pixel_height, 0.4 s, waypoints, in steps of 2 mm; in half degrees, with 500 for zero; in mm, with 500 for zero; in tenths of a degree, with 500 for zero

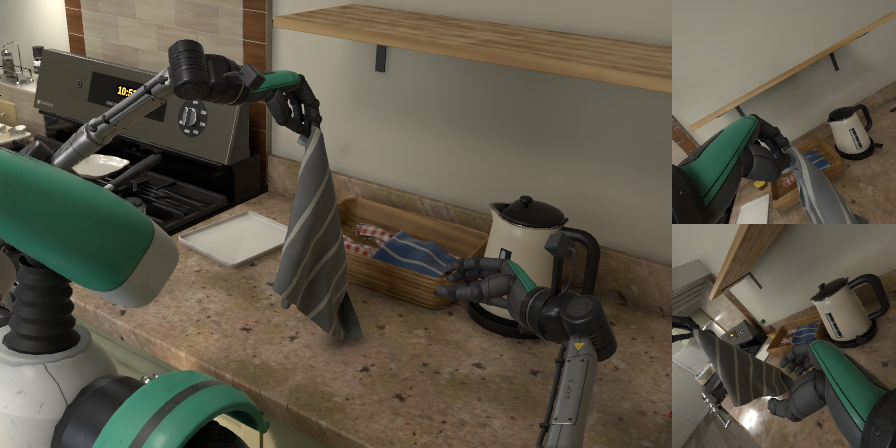R 184 491 889, -89 26 37, 39 1 92, 50, tips 15 14 125, 21 79 126, 4 79 126, -12 80 122, -28 81 109. L -31 336 1076, 47 85 23, -56 49 -67, 0, tips 15 -46 121, 22 -58 125, 4 -55 123, -13 -53 122, -27 -55 110. Base. Camera 1638, 2 42 91, 100 -4 0

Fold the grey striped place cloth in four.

R450280573500501500501t500500500i500500500m500500500r500500500l500500500 L294104671501500500500t502489495i499510496m500501500r500499500l500499500 B500500500
